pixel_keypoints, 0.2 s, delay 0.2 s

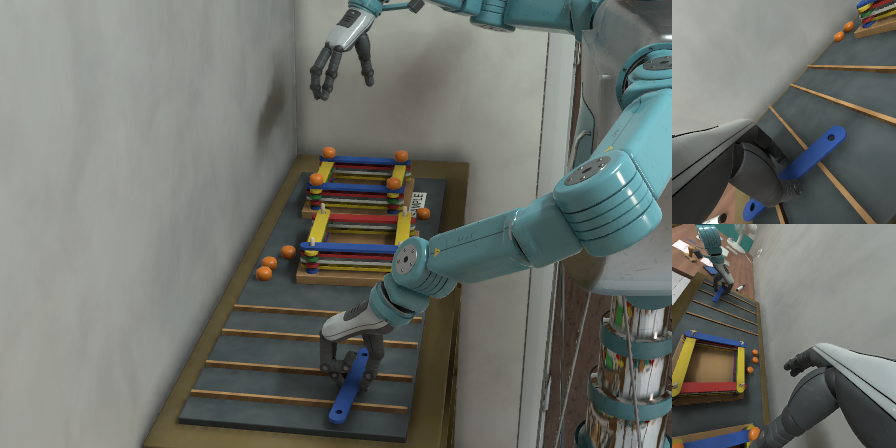R 19 -249 1906, 0 91 41, -73 28 -62, 96, tips 15 -12 123, 21 106 124, 4 106 125. L 20 219 1474, 1 91 41, 97 9 -22, 9, tips 15 -28 124, 16 -61 125, 6 -44 73. Base. Camera 834, -1 -91 -41

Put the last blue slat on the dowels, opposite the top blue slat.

R509196500 L514564520521678519507674520t501483495i502514495m500500496 B500500500
